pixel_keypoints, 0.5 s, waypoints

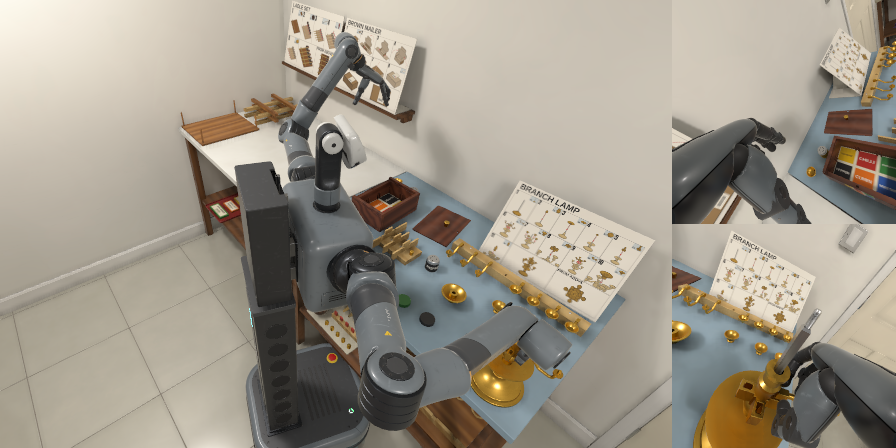R 463 319 921, -12 65 75, 88 -28 39, 7, tips 17 30 108, 25 63 109, 6 44 75, -13 40 66. L 131 -460 1425, -4 77 63, -99 5 -13, 96, tips 17 13 122, 29 -106 123, 6 -107 125, -18 -107 121. Base. Camera 966, 5 -77 -63

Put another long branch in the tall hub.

R750652429715688439722684434t500500500i500500500m500500500r500500500 L537267500519316500549316500t500500500 B500500500
